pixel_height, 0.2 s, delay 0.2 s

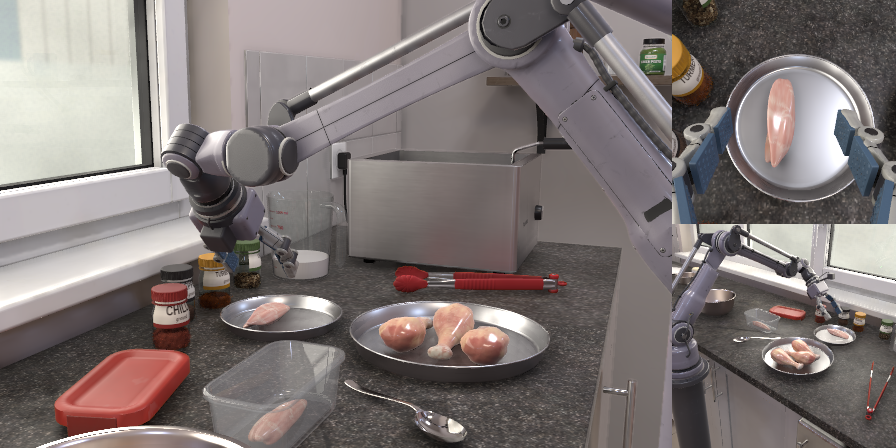R -104 235 952, 25 71 66, 94 -1 -35, 80. Camera 328, 0 18 98, 100 0 0

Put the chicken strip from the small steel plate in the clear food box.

R258267087500500500499
